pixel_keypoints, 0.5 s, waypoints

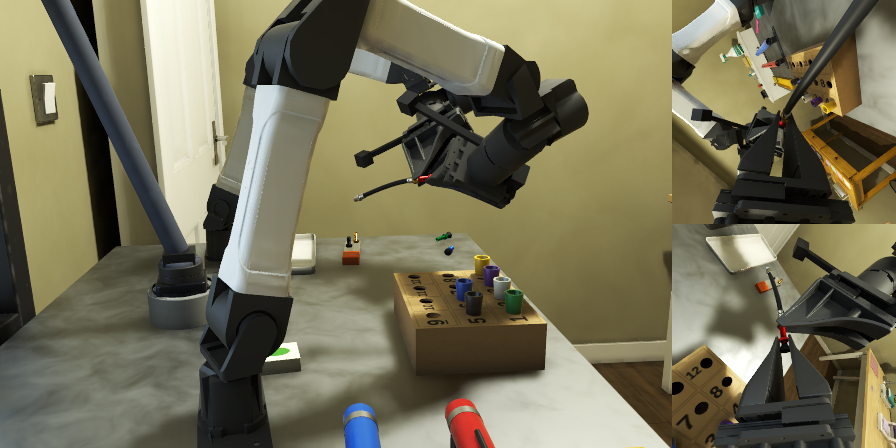R 141 -69 890, -20 29 93, 38 -85 35, 13. L 124 -70 921, -2 59 -81, 58 66 47, 11. Camera 340, -3 -97 -24

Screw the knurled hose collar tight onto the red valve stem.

R628375500593436502598417498 L543338449585426498573427496
